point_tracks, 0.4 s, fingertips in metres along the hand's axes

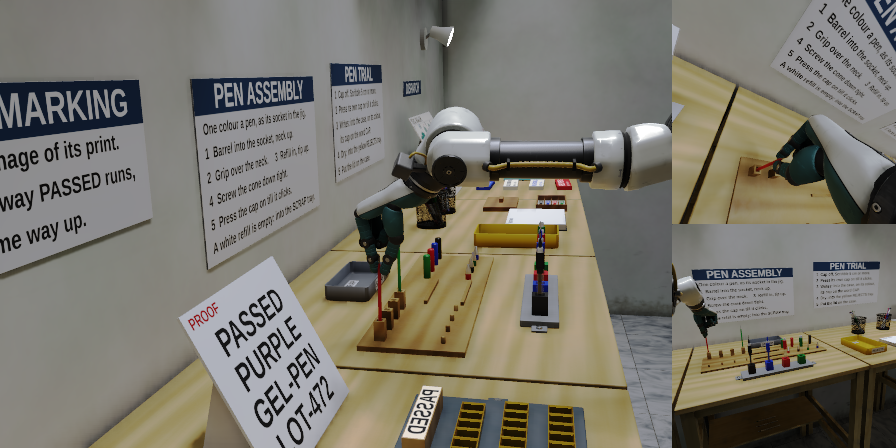R 63 60 1040, -2 97 25, -81 -16 57, 0, tips 15 36 125, 16 52 126, 6 44 72, -10 40 65, -21 39 58. Base. Camera 394, -5 -98 -20
0: (380.1, 184.3, 1.010)
1: (383.2, 264.9, 1.034)
2: (371.8, 262.3, 1.046)
3 thumb: (0.015, 0.036, 0.125)
4 index: (0.016, 0.052, 0.126)
5 middle: (0.006, 0.044, 0.072)
6 ring: (-0.010, 0.040, 0.065)
7 little: (-0.021, 0.039, 0.058)
base: (0.000, 0.000, 0.000)

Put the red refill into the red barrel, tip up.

0: (379.4, 156.1, 1.002)
1: (382.5, 238.1, 1.026)
2: (370.8, 235.7, 1.038)
3 thumb: (0.016, 0.041, 0.123)
4 index: (0.017, 0.051, 0.125)
6 ring: (-0.010, 0.041, 0.063)
